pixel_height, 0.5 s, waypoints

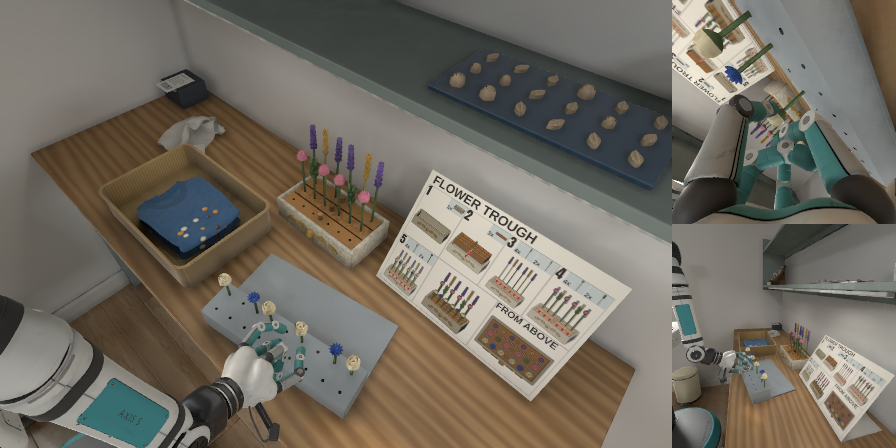R -76 726 321, 53 44 73, -81 0 58, 41, tips 0 -24 147, -11 3 116, 18 25 147, -18 25 146, 21 7 90. Base. Camera 847, 1 76 65, 100 -2 0

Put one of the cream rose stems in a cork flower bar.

R300329121501500500501t500500500i498501496m499499500r501499500l499500503 B500500500
